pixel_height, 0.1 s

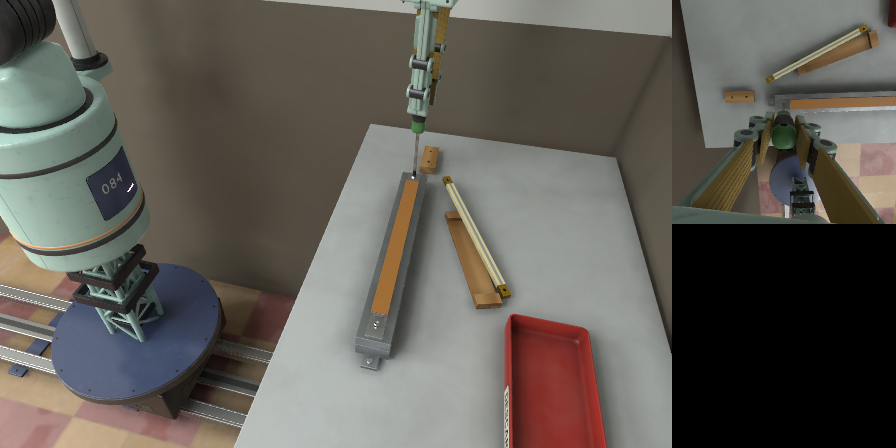R 146 379 724, 0 100 0, -43 0 -90, 32. Camera 600, 0 68 73, 100 1 0

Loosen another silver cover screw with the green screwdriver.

R422093223500540500468
